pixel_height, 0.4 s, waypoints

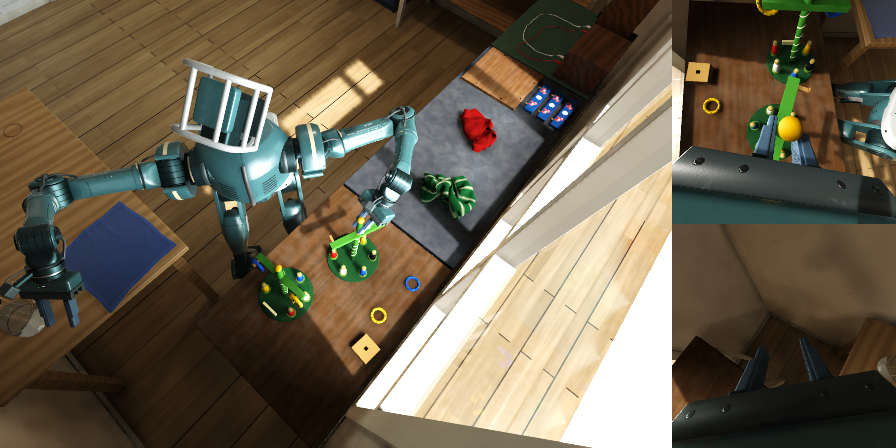R -601 894 167, 0 74 -67, -100 0 1, 44. L 116 1052 494, -46 83 -31, -53 2 85, 20. Base. Camera 1322, 4 90 43, 100 -4 0

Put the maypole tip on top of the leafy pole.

R061320429499500500500 L358228254500500500480 B500500500
